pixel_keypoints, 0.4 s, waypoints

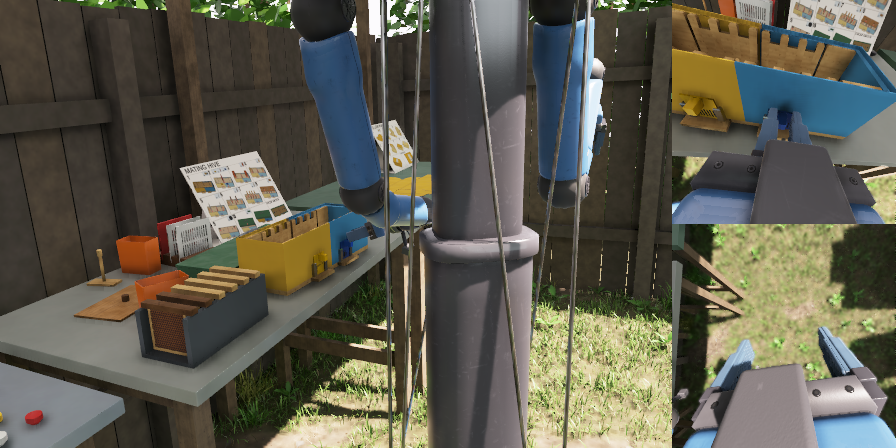R 623 -196 1416, 19 68 70, 96 1 -27, 94. L 51 31 1531, -77 29 57, 51 -24 82, 20. Base. Camera 505, -6 -97 -25

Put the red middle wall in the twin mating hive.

R742330500713388500760386500 L546458478519477489509483484 B500500500
